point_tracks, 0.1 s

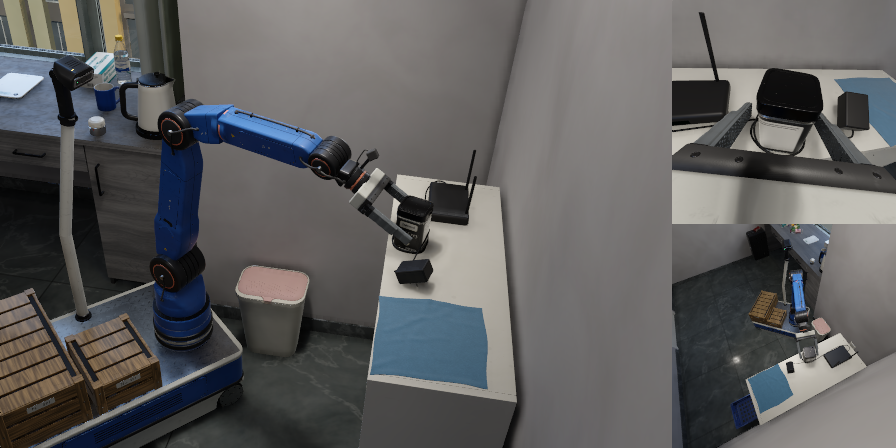R 197 5 1739, 78 63 1, -41 52 -75, 110. Camera 2121, 6 -81 -59
0: (376.0, 195.1, 1.738)
1: (421.0, 212.1, 1.788)
2: (404.2, 238.8, 1.690)

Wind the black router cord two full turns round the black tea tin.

0: (380.9, 199.0, 1.739)
1: (426.0, 215.7, 1.788)
2: (409.4, 242.7, 1.691)
